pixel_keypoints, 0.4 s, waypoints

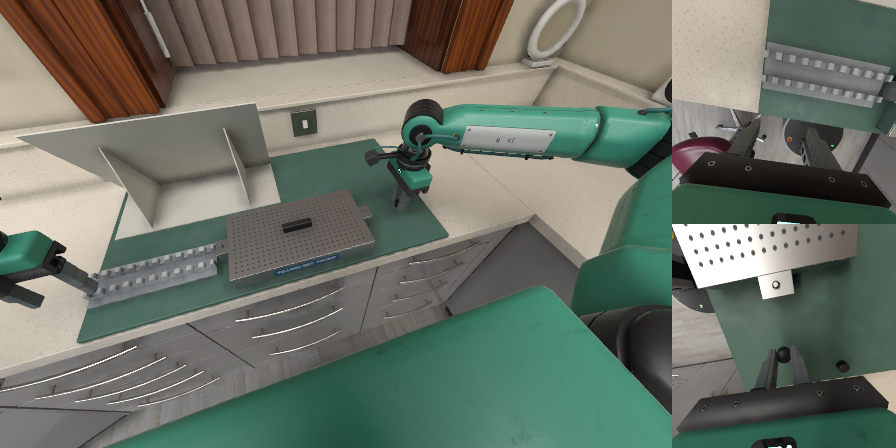R 163 -58 618, 0 63 78, -31 -74 60, 19. L -448 112 391, 0 63 78, 95 -24 20, 68. Base. Camera 508, 0 -63 -77

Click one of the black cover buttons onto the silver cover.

R545388400539458424537450407 L145542500257589500194613500 B500500500
